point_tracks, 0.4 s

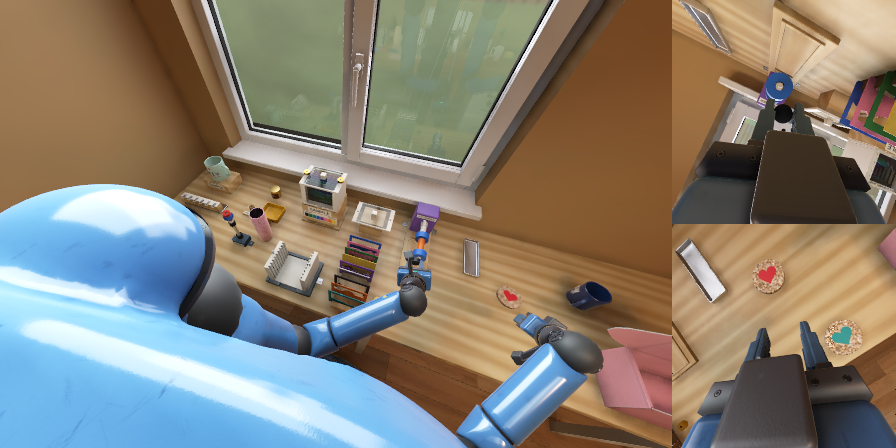R 562 298 653, 37 19 91, 68 61 -40, 45. L 275 141 774, 36 -24 90, -93 -5 36, 27. Base. Camera 842, 0 -61 -79
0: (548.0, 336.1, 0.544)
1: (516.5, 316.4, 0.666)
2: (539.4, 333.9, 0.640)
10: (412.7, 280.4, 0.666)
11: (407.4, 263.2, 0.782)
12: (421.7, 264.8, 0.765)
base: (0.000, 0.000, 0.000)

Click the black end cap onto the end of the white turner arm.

0: (548.2, 336.2, 0.545)
1: (516.6, 316.4, 0.667)
2: (539.5, 334.0, 0.641)
10: (416.1, 285.6, 0.707)
11: (411.6, 266.7, 0.818)
12: (417.2, 268.4, 0.814)
